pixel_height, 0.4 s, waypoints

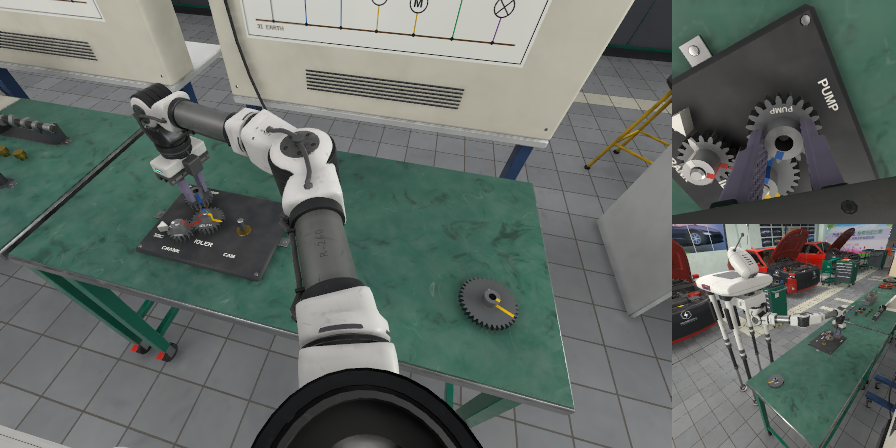R -338 538 555, 0 100 0, 48 0 88, 30. Base. Head 13 50. Camera 602, 0 77 64, 100 0 0

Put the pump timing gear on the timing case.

R196194053500500500471 B500500500
